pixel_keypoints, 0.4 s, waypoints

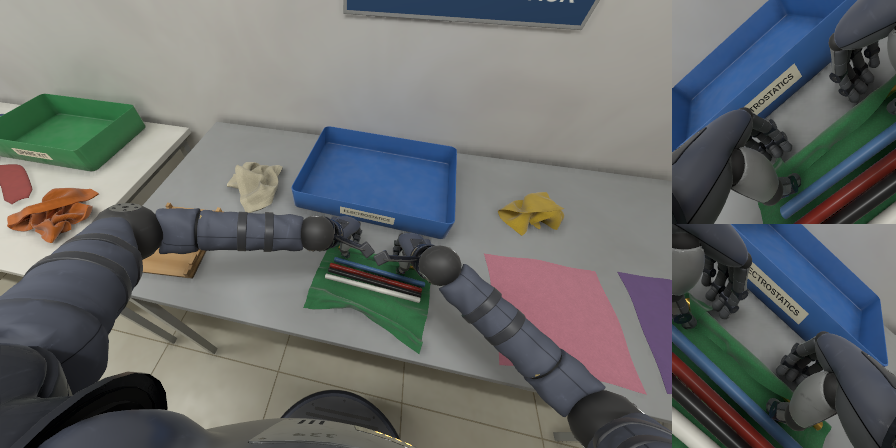R 165 99 716, -8 57 82, 6 -82 57, 30, tips 15 24 124, 21 69 125, 4 69 125, -12 70 122, -28 71 110. L 40 65 741, 10 61 79, -45 74 -51, 29, tips 15 -25 125, 21 -68 125, 4 -69 126, -13 -69 121, -27 -72 109. Base. Head 10 52. Camera 642, 0 -61 -79

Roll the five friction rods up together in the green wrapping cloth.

R575519500562565503560544497t500504500i500498500m500498500r500495500l501496500 L511494500512539509515530491t502479494i500511497m500506498r500507500l500507500 B500500500 E500500
